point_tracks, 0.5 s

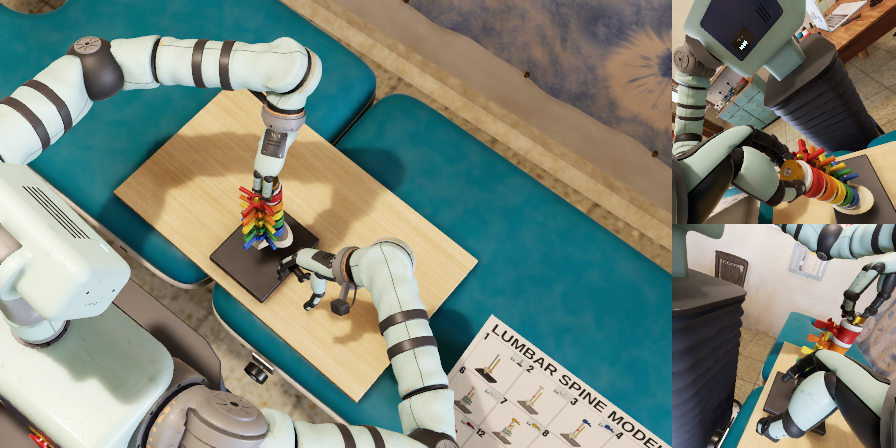R -66 106 1495, -39 61 69, -66 -71 25, 34, tips 12 7 104, 13 71 105, 5 36 62. L -106 -70 1460, -4 39 92, 21 -90 39, 25, tips 15 -21 105, 20 -57 105, 5 -58 105. Camera 2339, 4 -38 -92
0: (322.4, 244.4, 1.412)
1: (305.0, 301.1, 1.488)
2: (283.1, 276.8, 1.502)
3: (0.012, 0.007, 0.104)
4: (0.013, 0.071, 0.105)
5: (0.005, 0.036, 0.062)
10: (265.5, 142.9, 1.350)
11: (271.0, 166.1, 1.469)
12: (264.3, 191.0, 1.452)
13: (0.015, -0.021, 0.105)
14: (0.020, -0.057, 0.105)
15: (0.005, -0.058, 0.105)

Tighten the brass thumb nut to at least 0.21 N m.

0: (322.4, 244.6, 1.412)
1: (305.1, 301.4, 1.488)
2: (283.0, 276.8, 1.501)
3: (0.013, 0.007, 0.104)
10: (265.8, 144.1, 1.349)
11: (257.1, 167.6, 1.467)
12: (278.3, 190.9, 1.453)
13: (0.015, -0.017, 0.104)
14: (0.020, -0.062, 0.105)
15: (0.005, -0.061, 0.105)
